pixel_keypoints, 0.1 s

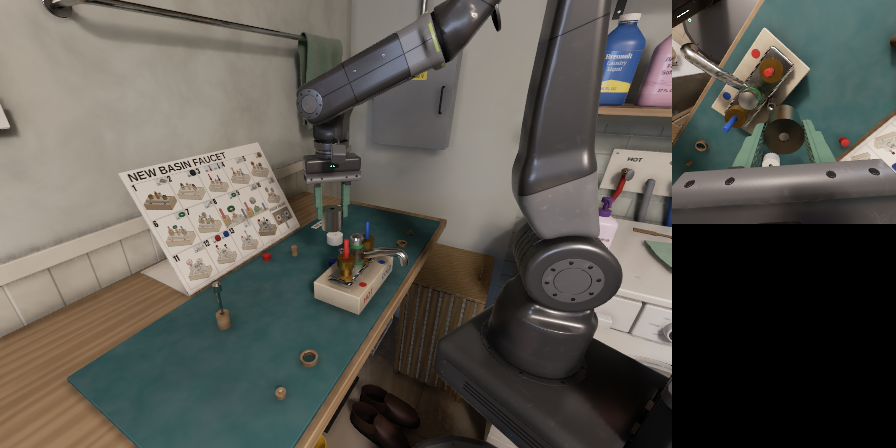R -9 -26 662, 0 91 42, -97 11 -22, 44. Base. Camera 441, 0 -91 -42

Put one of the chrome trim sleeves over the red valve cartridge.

R505392431517478435492483437
